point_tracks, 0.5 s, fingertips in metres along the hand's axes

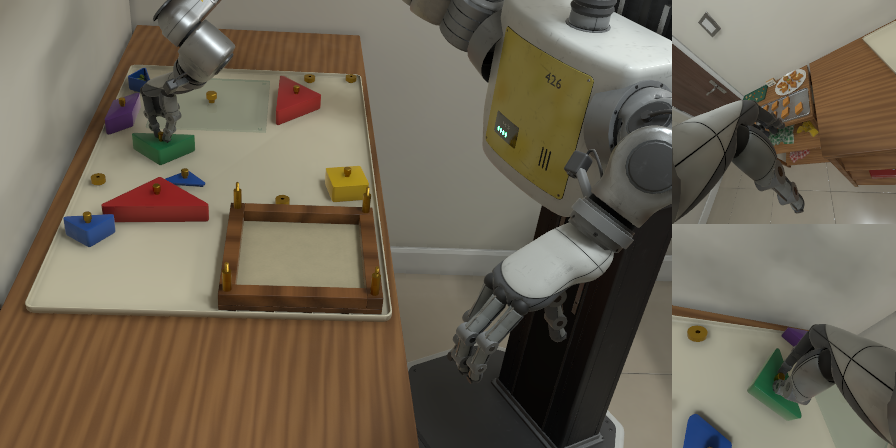R -338 -177 1546, -10 81 58, -79 -42 45, 1, tips 17 38 134, 17 62 136, 7 49 68, -11 47 60. L 186 125 853, -7 82 57, 90 -20 39, 104, tips 9 10 133, 25 -112 135, 6 -113 135, -11 -113 131. Base. Camera 810, 6 -82 -57
0: (159.1, 75.3, 1.476)
1: (164.9, 133.8, 1.541)
2: (157.4, 129.8, 1.551)
3 thumb: (0.017, 0.038, 0.134)
4 index: (0.017, 0.062, 0.136)
5 middle: (0.007, 0.049, 0.068)
6 ring: (-0.011, 0.047, 0.060)
10: (531.4, 250.4, 0.785)
11: (554.0, 325.5, 0.877)
12: (460.0, 355.1, 0.829)
13 thumb: (0.009, 0.010, 0.133)
14 index: (0.025, -0.112, 0.135)
15 middle: (0.006, -0.113, 0.135)
16 ring: (-0.011, -0.113, 0.131)
base: (0.000, 0.000, 0.000)

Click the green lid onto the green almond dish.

0: (158.1, 69.5, 1.469)
1: (164.1, 128.2, 1.535)
2: (156.9, 124.4, 1.544)
3 thumb: (0.017, 0.053, 0.129)
4 index: (0.020, 0.046, 0.130)
5 middle: (0.007, 0.048, 0.068)
10: (529.2, 249.2, 0.785)
11: (552.2, 324.4, 0.877)
12: (458.2, 354.0, 0.829)
